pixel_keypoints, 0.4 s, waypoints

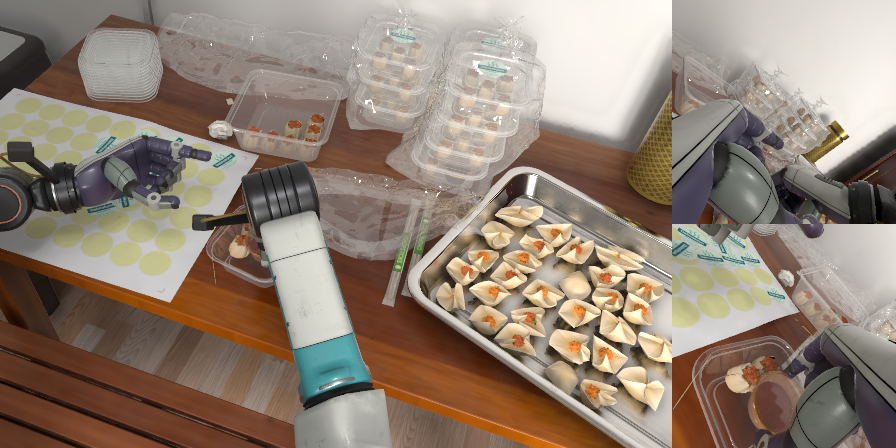R -98 21 886, -7 66 75, -10 -75 65, 31, tips 15 12 122, 15 82 123, 7 34 79, -8 29 71, -18 31 63. L -189 -59 800, 94 29 -17, -33 70 -64, 45, tips 15 -4 122, 16 -91 122, 7 -36 87, -9 -32 78, -18 -32 70. Camera 733, 7 -66 -75

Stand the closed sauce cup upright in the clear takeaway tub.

R429443516430547520429516509t500503499i500495500m500500500r500500499l501500501 L268390499337456498363403502t500500500i500500500m500500500r500500499l501500500
